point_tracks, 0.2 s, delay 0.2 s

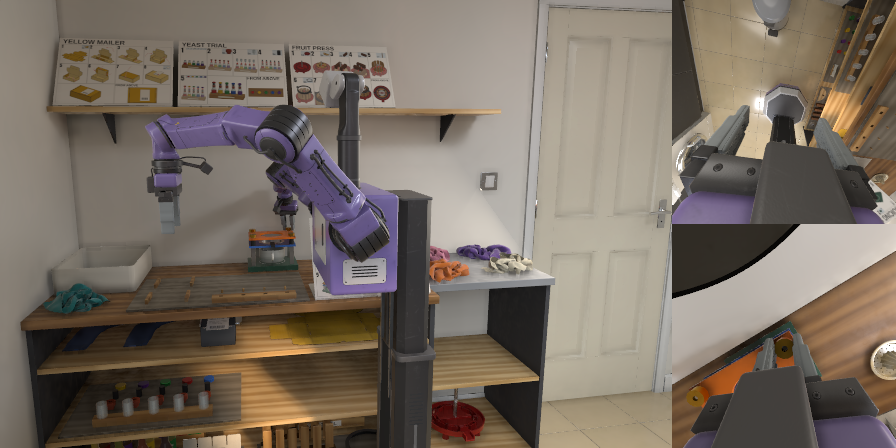R -209 12 2244, 7 87 49, 98 2 -18, 26. L -389 2 1193, 0 98 17, -18 -17 97, 94. Base. Camera 1417, 0 -98 -17
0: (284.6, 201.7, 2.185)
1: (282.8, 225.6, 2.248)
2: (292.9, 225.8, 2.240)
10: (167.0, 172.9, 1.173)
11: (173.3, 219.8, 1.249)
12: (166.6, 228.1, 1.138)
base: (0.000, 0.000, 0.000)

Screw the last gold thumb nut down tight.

0: (281.8, 201.5, 2.189)
1: (284.1, 225.2, 2.254)
2: (291.6, 225.9, 2.234)
10: (167.1, 172.8, 1.172)
11: (173.4, 219.8, 1.248)
12: (166.7, 228.1, 1.138)
